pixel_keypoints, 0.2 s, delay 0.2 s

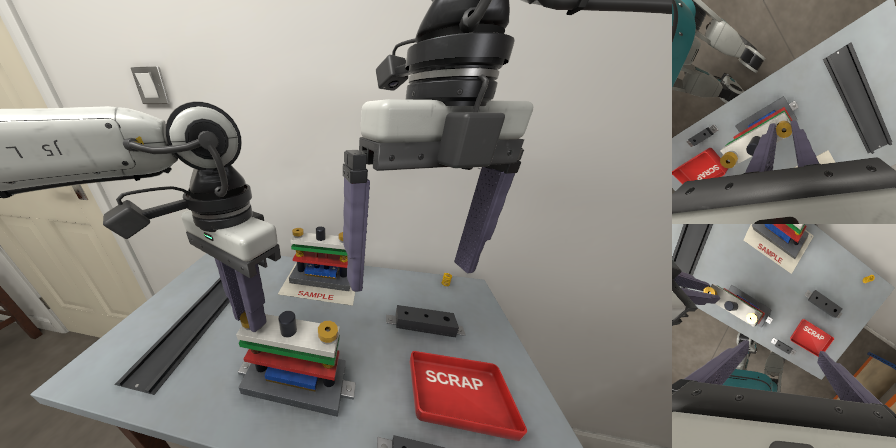R 89 49 255, 0 89 45, 98 -10 20, 128. L -134 141 346, 0 89 45, -83 -25 49, 27. Base. Camera 434, 0 -89 -45

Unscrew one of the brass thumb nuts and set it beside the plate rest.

R596402504514577503632550502 L397539507407634477419636536 B500500500
